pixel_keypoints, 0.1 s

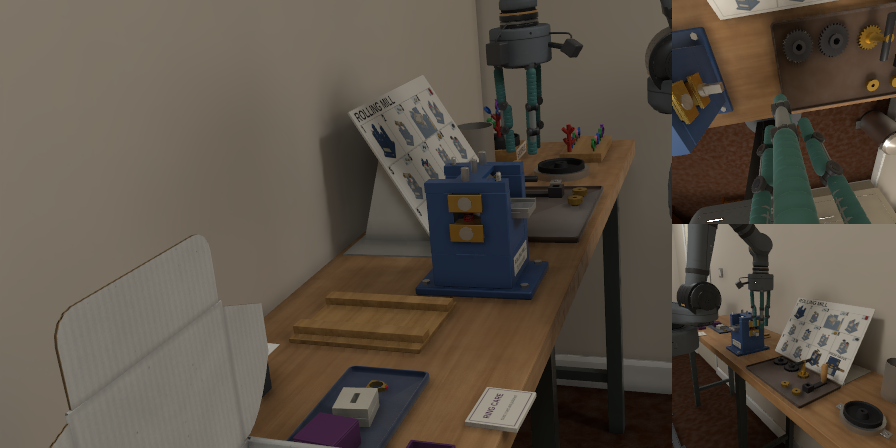R 327 -139 1509, 12 95 28, -18 -25 95, 37. Base. Camera 511, -12 -95 -28

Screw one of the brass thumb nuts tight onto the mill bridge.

R695283528706387530691379528
